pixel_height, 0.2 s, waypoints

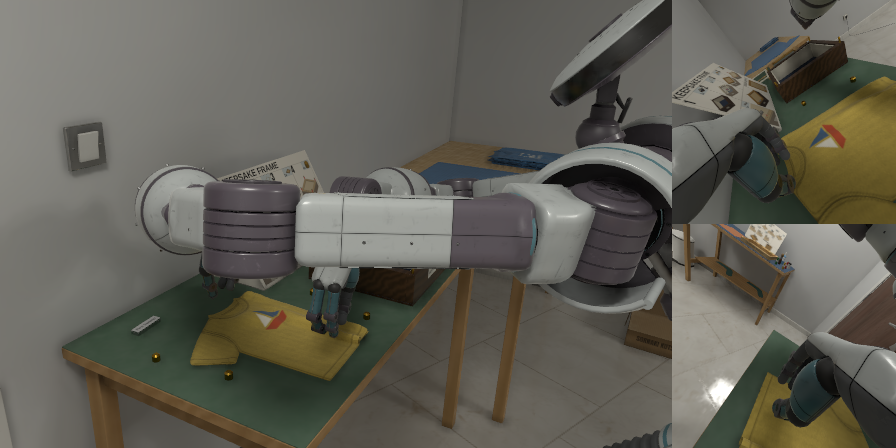R 15 550 958, 1 100 0, -47 0 -88, 27, tips 21 34 153, 30 81 155, 5 81 154. L -238 550 1101, 0 100 1, -48 1 -88, 26, tips 22 -35 153, 30 -81 155, 6 -82 155. Base. Camera 637, 1 34 94, 100 -3 0

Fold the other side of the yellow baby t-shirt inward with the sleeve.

R328328081500500500501t500500500i500500500m500500500 L213291081500500500501t500501500i500500500m500500500 B500500500
